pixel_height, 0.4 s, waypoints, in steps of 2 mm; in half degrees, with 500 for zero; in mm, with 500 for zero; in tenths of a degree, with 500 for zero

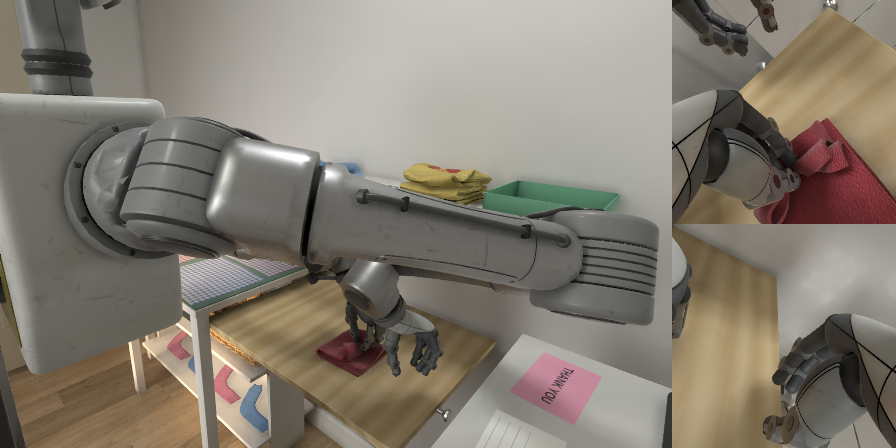R 151 484 651, 0 100 1, 90 0 43, 32, tips 15 27 134, 25 75 136, 7 75 135, -12 76 131. L 68 528 800, -6 98 19, -75 -17 64, 3, tips 18 -46 133, 25 -65 135, 6 -65 135, -12 -61 132. Base. Camera 1299, 1 29 96, 100 -2 0

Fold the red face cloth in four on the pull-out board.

R407367408500494500501t500500500i500500499m500500501r500500500 L361343383503500503516t497515501i500493501m501492500r500487500 B500500500
